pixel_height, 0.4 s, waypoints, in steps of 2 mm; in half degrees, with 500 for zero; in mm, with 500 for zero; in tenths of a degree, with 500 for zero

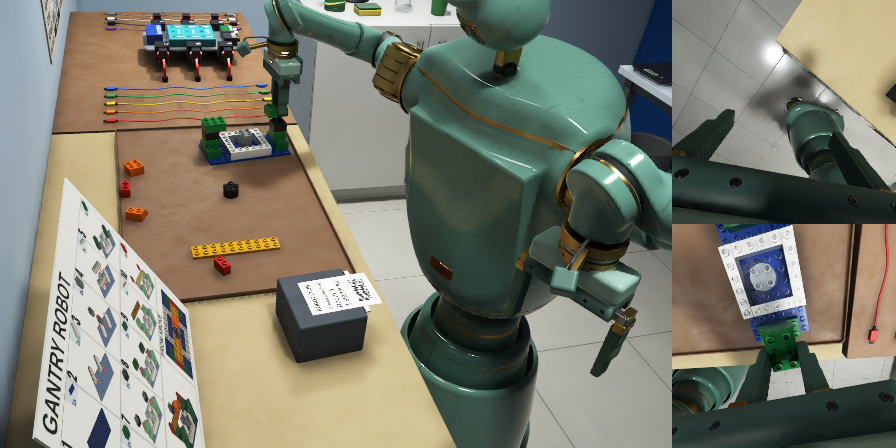R -70 639 1381, 0 100 -1, -41 1 91, 31. L 313 526 566, 0 100 0, -65 0 76, 110. Base. Camera 1563, 5 57 82, 100 -9 0

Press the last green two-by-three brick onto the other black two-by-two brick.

R278109458500500499469 L555333519 B500500500
